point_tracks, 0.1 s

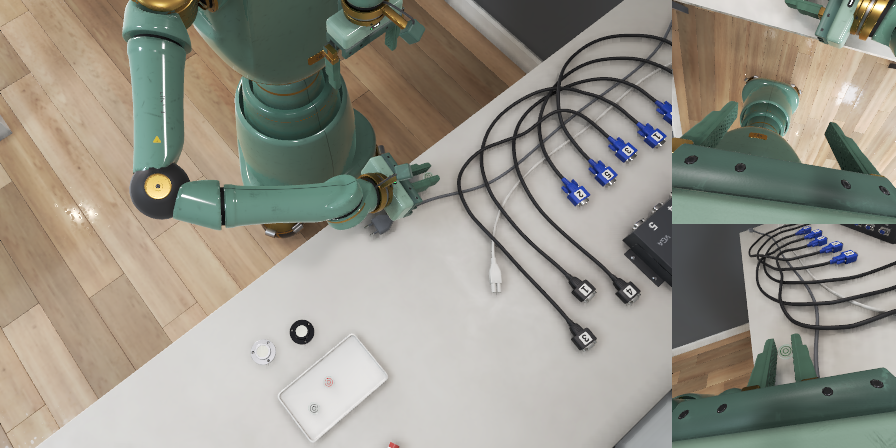R 172 -92 1046, 78 -27 57, 50 81 -31, 19. L 45 -270 923, 3 35 94, -78 59 -20, 110. Camera 1844, -3 -35 -94
0: (380.0, 188.8, 0.978)
1: (421.0, 165.5, 1.052)
2: (432.7, 182.0, 1.040)
10: (363.8, 8.3, 0.810)
11: (331.5, 81.2, 0.910)
12: (392.0, 39.1, 0.936)

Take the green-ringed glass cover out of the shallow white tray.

0: (384.1, 182.4, 0.998)
1: (423.8, 159.9, 1.072)
2: (434.8, 174.8, 1.061)
10: (363.5, 8.3, 0.810)
11: (331.2, 81.2, 0.909)
12: (391.8, 39.2, 0.936)
